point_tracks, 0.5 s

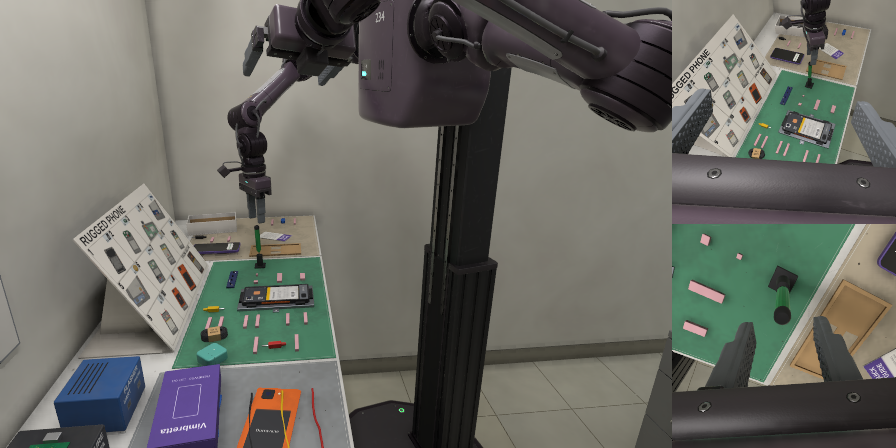R -230 -22 1256, 0 94 34, -60 -27 75, 45. L -74 -233 662, -42 16 89, 90 -2 43, 110. Base. Camera 562, 0 -94 -34
0: (253.1, 174.9, 1.216)
1: (261.1, 218.3, 1.232)
2: (250.7, 212.7, 1.281)
10: (316.5, 26.4, 0.555)
11: (325.1, 76.0, 0.690)
12: (244.1, 65.0, 0.634)
base: (0.000, 0.000, 0.000)

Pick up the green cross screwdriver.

0: (252.6, 192.3, 1.228)
1: (260.1, 233.9, 1.252)
2: (252.6, 229.3, 1.288)
10: (316.5, 26.3, 0.555)
11: (325.2, 76.0, 0.690)
12: (244.1, 65.0, 0.634)
